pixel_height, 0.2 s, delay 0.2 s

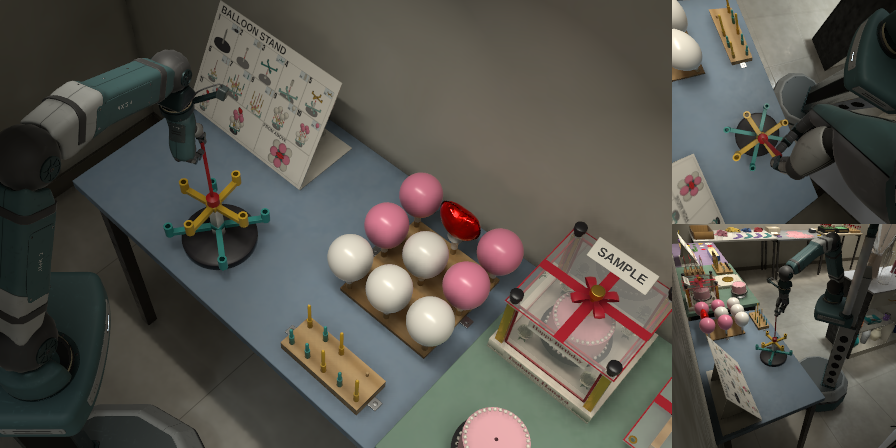R -268 1260 1087, 18 81 56, -26 59 -77, 1, tips 14 35 124, 16 57 124, 7 45 63. Base. Camera 1597, 1 82 58, 100 -1 0

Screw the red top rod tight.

R201146336502472500504t500497500i500502500m500500500 B500500500
